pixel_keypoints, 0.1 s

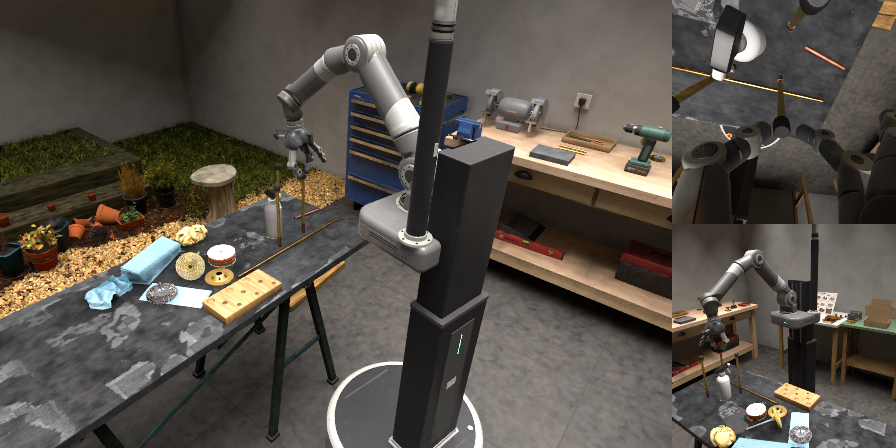R -128 -206 1813, 11 87 48, 47 -47 74, 30, tips 0 -28 176, 30 115 165, 0 25 178, -30 113 166. Base. Camera 1024, 3 -86 -51

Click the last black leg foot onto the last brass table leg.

R461364491462414489470405494t500493500i500509493m500507500r500511492 B500500500
